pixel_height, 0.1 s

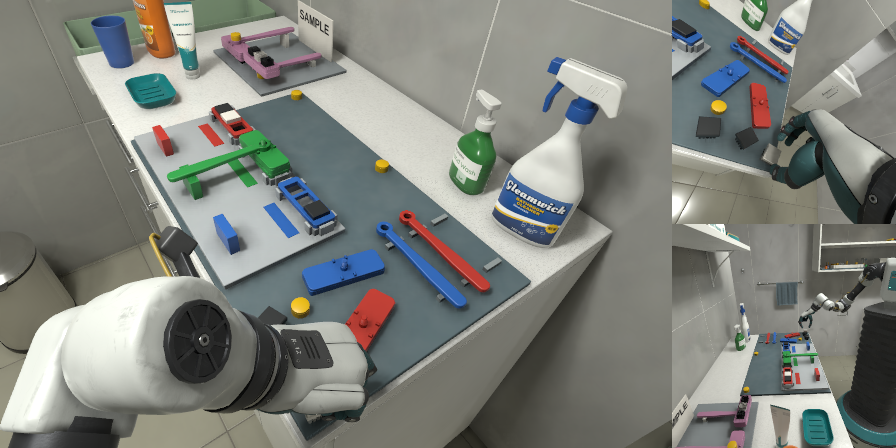R -4 420 176, 0 100 0, 91 0 41, 37, tips 15 20 124, 24 73 125, 6 73 125, -10 40 66, -21 39 60. Base. Camera 485, 3 71 70, 100 -4 0

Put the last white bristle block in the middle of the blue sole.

R315390064t500499500m500501500r500500499l501500499 B500500500
